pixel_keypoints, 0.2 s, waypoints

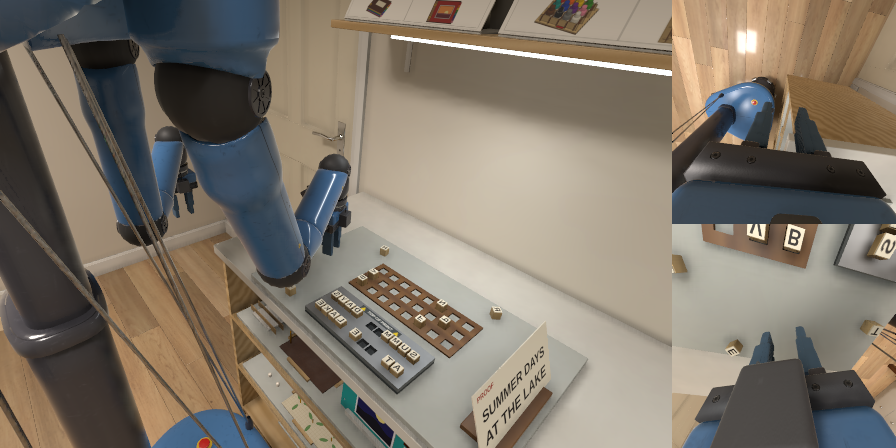R -13 61 1044, -4 86 50, -43 44 -79, 34. L -468 -41 1180, -4 86 50, 75 -31 59, 34. Base. Camera 1502, 4 -86 -51

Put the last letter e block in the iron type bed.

R499459550500509548494522548 L341425500 B500500500
